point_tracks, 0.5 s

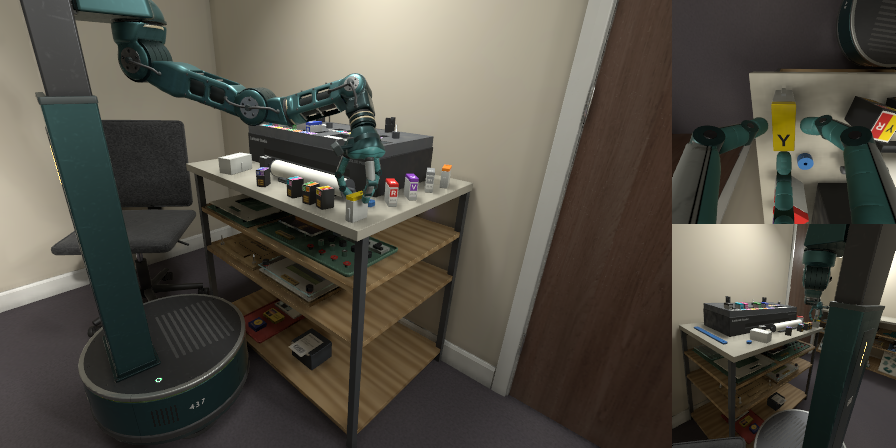R 62 -74 868, -2 92 38, -27 -37 89, 43, tips 0 -29 152, 26 15 152, -26 15 152. Base. Camera 1107, 2 -92 -38
0: (362.9, 143.1, 0.822)
1: (364.9, 196.6, 0.840)
2: (356.2, 188.9, 0.896)
3: (0.000, -0.029, 0.152)
4: (0.026, 0.015, 0.152)
5: (-0.026, 0.015, 0.152)
base: (0.000, 0.000, 0.000)

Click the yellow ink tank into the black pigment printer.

0: (362.9, 143.0, 0.822)
1: (363.9, 195.6, 0.846)
2: (357.2, 189.6, 0.890)
3: (0.000, -0.021, 0.152)
4: (0.020, 0.012, 0.152)
5: (-0.019, 0.011, 0.153)
